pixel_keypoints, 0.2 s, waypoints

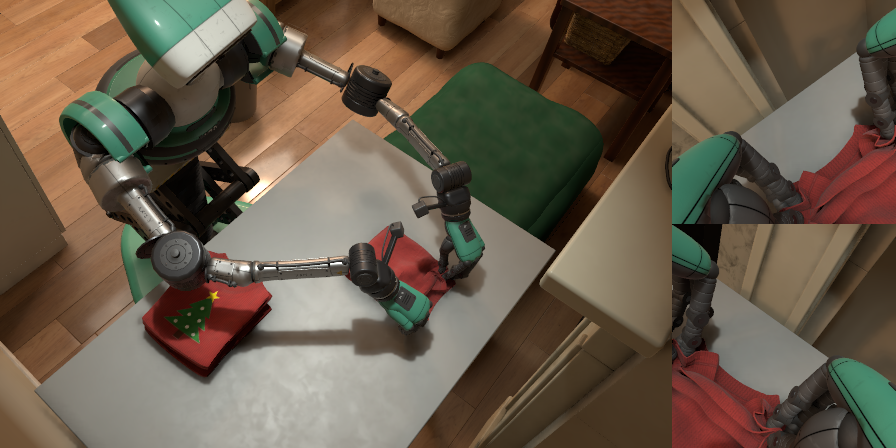R 153 182 1266, 3 38 93, 87 45 -21, 0, tips 15 40 124, 22 52 126, 3 50 125, -13 47 122, -28 49 109. L 241 105 1324, -24 63 74, -63 -68 38, 0, tips 16 -37 125, 22 -52 126, 9 -51 126, -13 -47 121, -28 -49 110. Base. Camera 1952, 5 -56 -83

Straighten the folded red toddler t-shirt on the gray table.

R576601494567620494575627494t505535481i497477489m501490495r500501500l500500500 L631514494606560494612570494t504460479i497522489m496513493r500500500l500500500
